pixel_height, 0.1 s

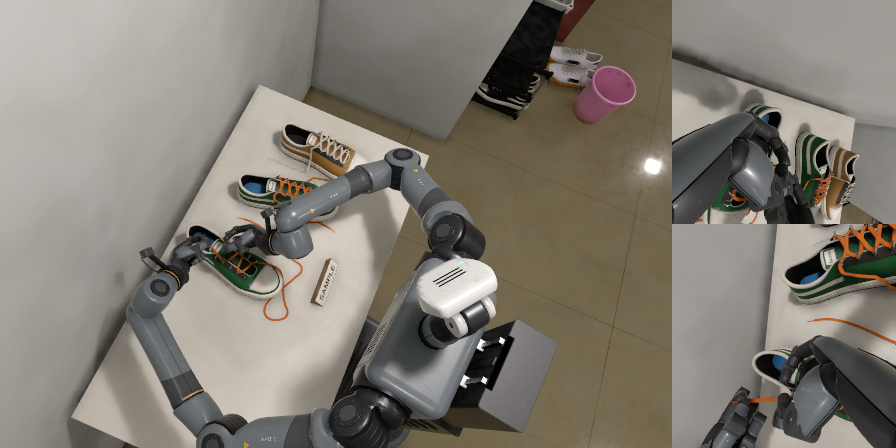R -146 1292 404, -93 27 -26, 5 78 63, 4, tips 17 32 108, 25 60 109, 6 44 75, -13 40 66. L -185 1267 409, 74 13 66, 43 -85 -31, 0, tips 17 -41 107, 24 -50 108, 6 -45 64, -14 -43 56. Base. Camera 1452, 10 93 34, 99 -11 0

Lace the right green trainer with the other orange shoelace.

R218245156500500500499t500500499i500500500m500500500r500500500 L206237185t501496498i500504497m500500500r500500500
